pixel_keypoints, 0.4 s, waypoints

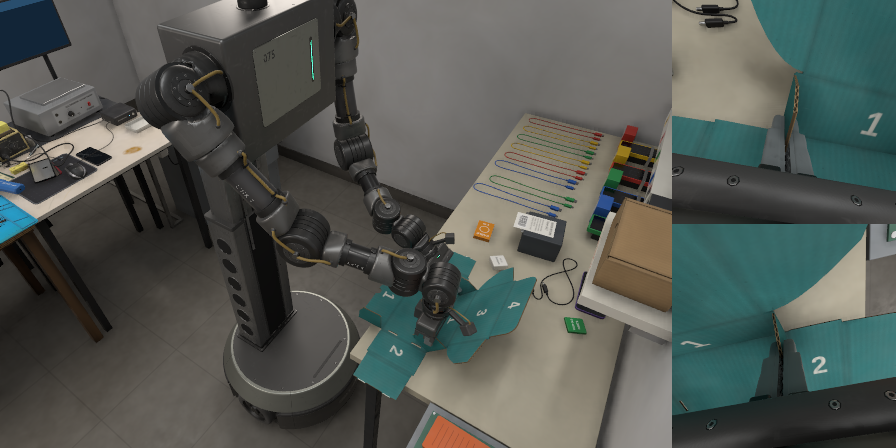R 229 280 1072, 2 73 68, -55 58 -60, 2. L 337 176 1221, 66 74 8, -56 57 -60, 2. Base. Camera 997, -2 -74 -68

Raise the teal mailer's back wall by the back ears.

R597626500593667497590674501 L591544501615603492623580511
